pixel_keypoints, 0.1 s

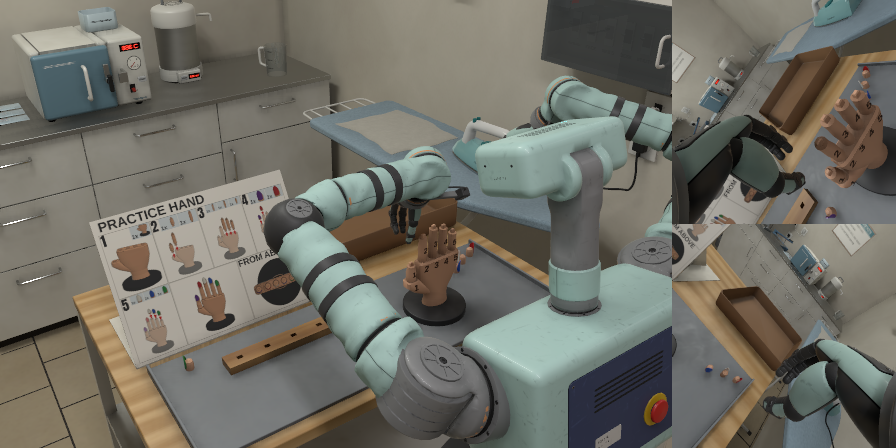R 387 -121 1437, 3 87 49, -61 -37 70, 28, tips 13 19 104, 18 60 105, 3 60 105. L 136 18 1320, -1 87 48, 31 46 -83, 28, tips 13 -19 104, 18 -60 106, 4 -60 105. Base. Camera 881, -3 -87 -49

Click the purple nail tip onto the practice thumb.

R683336500688421499667409502t500500500i500500500m500501500 L553467505554555506548539503t500500500i500500500m500500500 B500500500
